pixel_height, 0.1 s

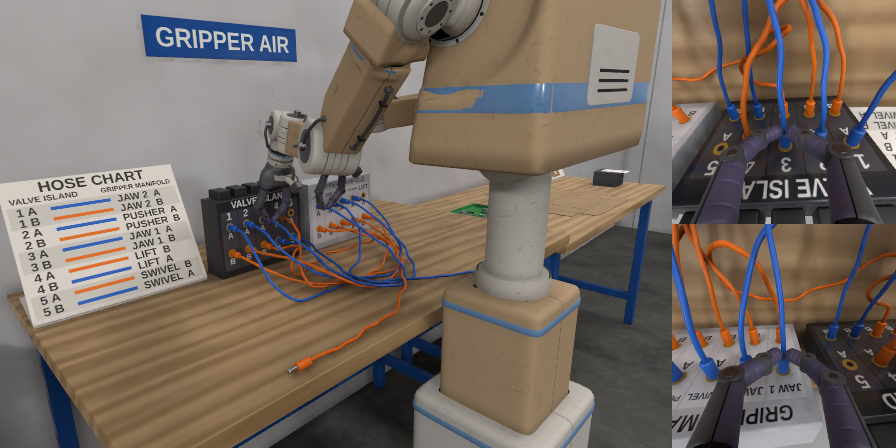R -34 280 1224, -26 95 15, -75 -10 -66, 2, tips 0 -10 147, 0 9 148. L -167 280 1092, -24 94 25, -73 0 -68, 3, tips 0 10 145, 0 -9 146. Base. Camera 416, -1 27 96, 100 3 0

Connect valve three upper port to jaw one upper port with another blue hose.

R326203136500500501498t500508496i500488495 L269217136501500501497t500495498i500509497 B500500500
